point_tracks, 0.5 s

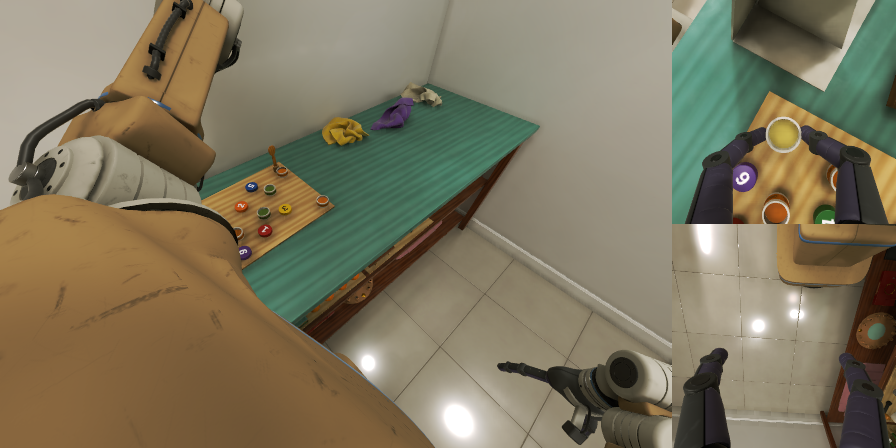R 425 363 505, 0 63 78, -67 -58 47, 126, tips 0 -74 146, 0 74 147. L -344 85 604, -10 85 51, -96 -22 18, 34, tips 0 25 146, 0 -25 146. Base. Head 48 51. Camera 598, 0 -63 -78
0: (583.6, 391.0, 0.412)
1: (577.4, 430.1, 0.471)
2: (503.0, 366.2, 0.539)
3: (0.000, -0.074, 0.146)
4: (0.000, 0.074, 0.147)
10: (187.6, 215.0, 0.543)
11: (188.5, 254.1, 0.609)
12: (207.1, 259.4, 0.599)
13: (0.000, 0.025, 0.146)
14: (0.000, -0.025, 0.146)
base: (0.000, 0.000, 0.000)
head: (0.837, 0.890)

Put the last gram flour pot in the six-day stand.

0: (583.2, 390.8, 0.412)
1: (577.1, 429.9, 0.471)
2: (502.7, 366.0, 0.539)
10: (140.6, 199.3, 0.533)
11: (147.3, 238.3, 0.603)
12: (156.8, 245.3, 0.590)
13: (0.000, 0.015, 0.143)
14: (0.000, -0.010, 0.141)
head: (0.836, 0.890)
